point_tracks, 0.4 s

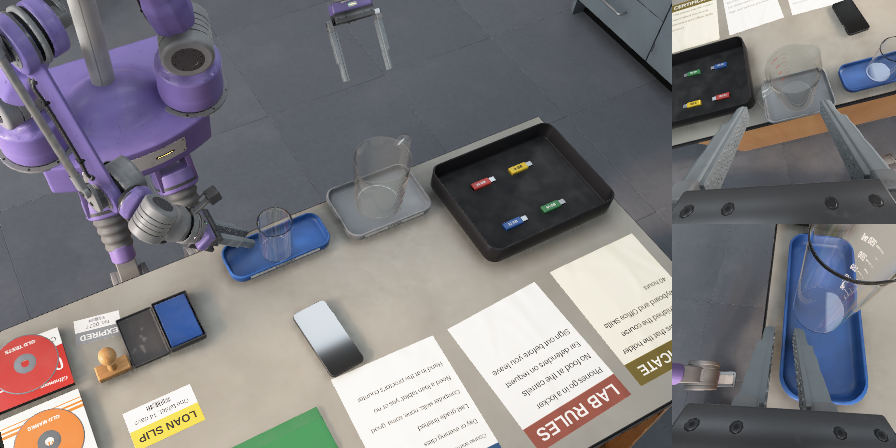R -186 28 1559, 61 16 78, 47 73 -51, 20. L 61 -307 1510, 27 94 19, -94 30 -15, 80. Camera 1302, 2 -59 -81
0: (200.9, 228.0, 1.465)
1: (240.5, 229.7, 1.569)
2: (248.4, 244.0, 1.549)
10: (350.0, 8.2, 1.487)
11: (342.2, 75.3, 1.502)
12: (389.4, 61.9, 1.517)

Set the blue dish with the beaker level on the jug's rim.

0: (200.9, 228.0, 1.465)
1: (242.5, 233.2, 1.564)
2: (246.4, 240.4, 1.554)
